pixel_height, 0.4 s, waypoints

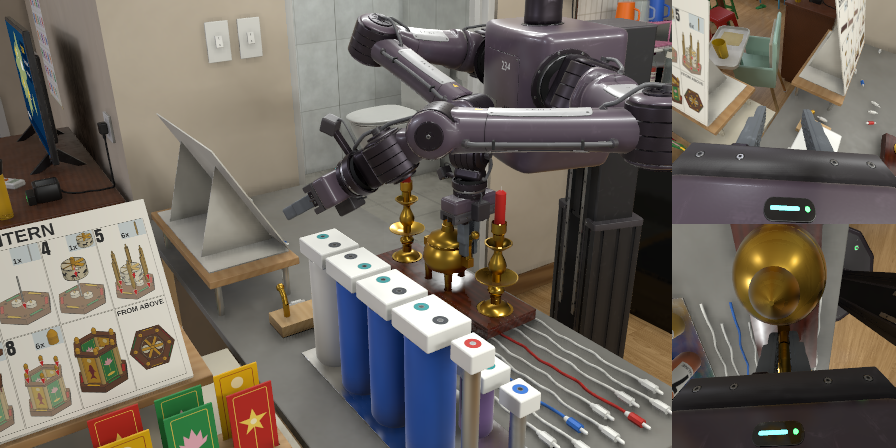R 243 596 1226, 1 100 -1, 86 0 52, 12. L -79 394 1002, -69 53 49, 58 -1 82, 44. Base. Camera 733, -2 39 92, 100 5 0

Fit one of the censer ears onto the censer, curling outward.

R467247137500500500518 L300205338 B500500500
